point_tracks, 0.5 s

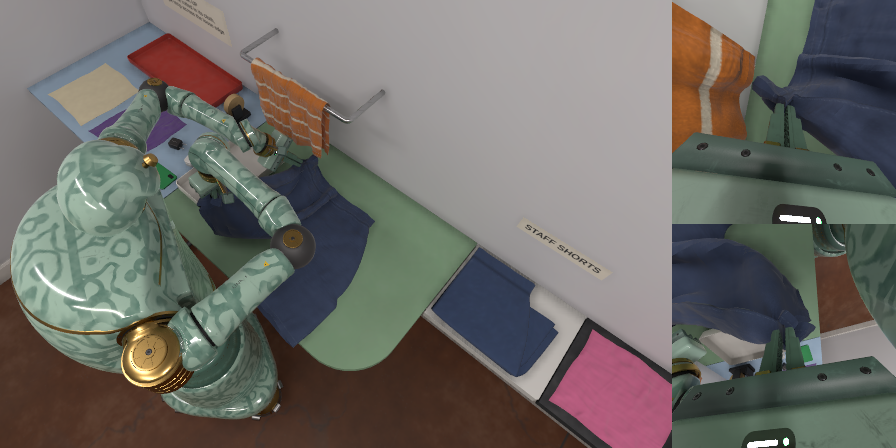R -323 -86 1081, -21 34 92, -70 60 -38, 7. L -122 -197 1270, 63 23 74, -52 84 18, 3. Base. Camera 1129, -1 -51 -86
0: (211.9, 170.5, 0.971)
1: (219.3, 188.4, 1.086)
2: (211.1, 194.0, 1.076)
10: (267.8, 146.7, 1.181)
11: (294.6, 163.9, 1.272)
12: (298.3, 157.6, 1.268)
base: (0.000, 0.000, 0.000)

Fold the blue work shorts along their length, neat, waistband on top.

0: (212.4, 169.0, 0.965)
1: (220.3, 188.0, 1.079)
2: (212.7, 193.3, 1.070)
10: (268.0, 147.7, 1.188)
11: (293.8, 167.2, 1.277)
12: (298.0, 160.5, 1.274)
